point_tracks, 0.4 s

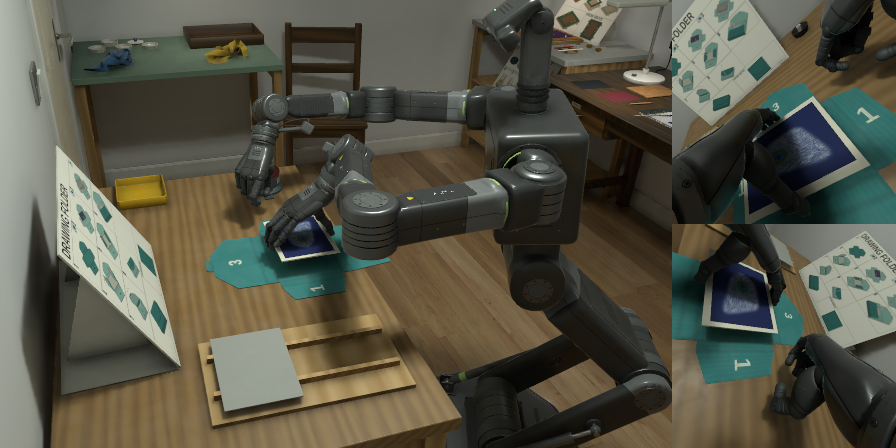R -178 -52 1564, -2 87 49, -30 47 -83, 17, tips 17 24 106, 17 69 108, 6 44 74, -10 40 66, -22 39 60. L -80 31 1440, -4 86 52, 95 -12 28, 96, tips 16 24 116, 21 -116 118, 4 -116 120, -13 -115 117, -29 -108 100. Base. Camera 783, 2 -87 -50
0: (258.7, 154.9, 1.505)
1: (263.7, 197.7, 1.579)
2: (257.5, 204.6, 1.548)
3: (0.017, 0.024, 0.106)
4: (0.017, 0.069, 0.108)
5: (0.006, 0.044, 0.074)
6: (-0.010, 0.040, 0.066)
7: (-0.022, 0.039, 0.060)
10: (299.4, 188.9, 1.378)
11: (324.0, 233.7, 1.456)
12: (273.0, 240.5, 1.424)
13: (0.016, 0.024, 0.116)
14: (0.021, -0.116, 0.118)
15: (0.004, -0.116, 0.120)
16: (-0.013, -0.115, 0.117)
17: (-0.029, -0.108, 0.100)
base: (0.000, 0.000, 0.000)

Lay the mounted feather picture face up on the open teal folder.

0: (258.9, 154.8, 1.503)
1: (263.9, 197.7, 1.578)
2: (257.7, 204.6, 1.547)
4: (0.017, 0.069, 0.107)
6: (-0.010, 0.040, 0.067)
7: (-0.021, 0.039, 0.060)
10: (299.7, 189.2, 1.376)
11: (324.2, 233.9, 1.454)
12: (273.0, 240.6, 1.422)
13: (0.015, 0.023, 0.116)
14: (0.021, -0.113, 0.119)
15: (0.004, -0.115, 0.120)
16: (-0.013, -0.113, 0.117)
